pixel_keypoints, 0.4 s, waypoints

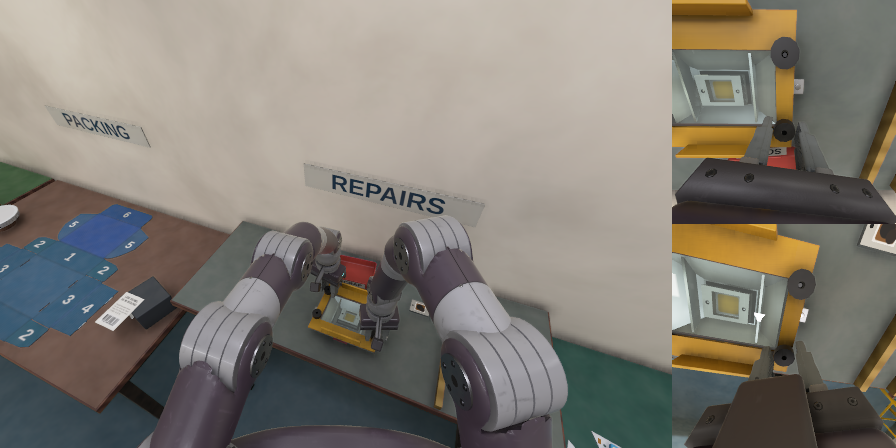R 109 305 830, 0 72 70, 100 0 0, 33. L -23 203 936, 0 72 70, -85 -37 38, 33. Base. Camera 1842, 0 -72 -69

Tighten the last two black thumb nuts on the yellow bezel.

R542630500534663500542663500 L491560499489594493495598506 B500500500
